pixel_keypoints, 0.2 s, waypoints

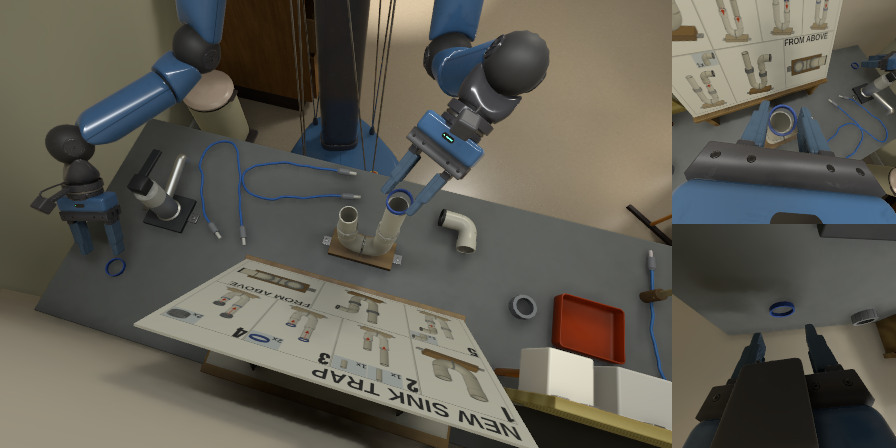R -512 52 735, -1 91 41, 100 1 0, 59. L 101 -41 516, -56 72 40, -69 -68 25, 40. Base. Camera 767, 0 -37 -93

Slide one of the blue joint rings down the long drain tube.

R251456499249533500285534500 L625373501552443498580484509 B500500500
